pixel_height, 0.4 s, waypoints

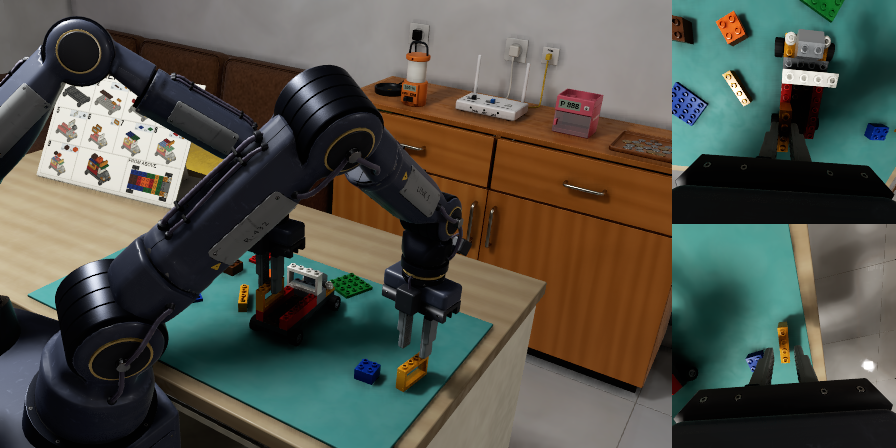R 152 642 922, 0 100 0, 76 0 -65, 29. L -84 624 1056, 2 100 -1, 87 -2 -50, 15. Base. Camera 719, 2 43 90, 100 -5 0

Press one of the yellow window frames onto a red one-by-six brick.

R412360045500500500471 L269282096500500500515 B500500500
